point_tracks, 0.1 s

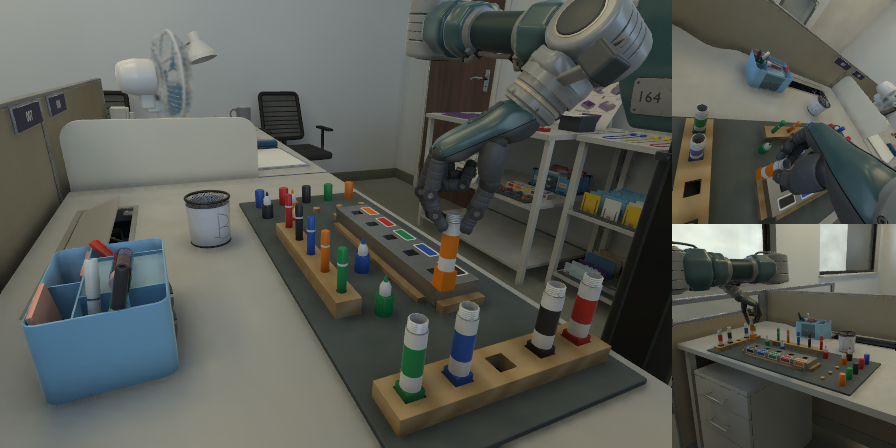R 141 -4 460, -3 94 35, -96 -12 24, 10, tips 15 37 125, 22 63 125, 4 62 124, -10 40 66, -22 39 59. Base. Camera 304, 3 -93 -36
0: (471.6, 112.9, 0.418)
1: (470.1, 221.1, 0.457)
2: (442.9, 218.1, 0.464)
3: (0.015, 0.037, 0.125)
4: (0.022, 0.063, 0.125)
5: (0.004, 0.062, 0.124)
6: (-0.010, 0.040, 0.066)
7: (-0.022, 0.039, 0.059)
base: (0.000, 0.000, 0.000)

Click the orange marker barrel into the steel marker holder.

0: (444.1, 107.6, 0.465)
1: (440.5, 205.4, 0.506)
2: (424.5, 203.7, 0.511)
3: (0.015, 0.055, 0.119)
4: (0.021, 0.056, 0.123)
5: (0.004, 0.054, 0.120)
7: (-0.021, 0.039, 0.060)
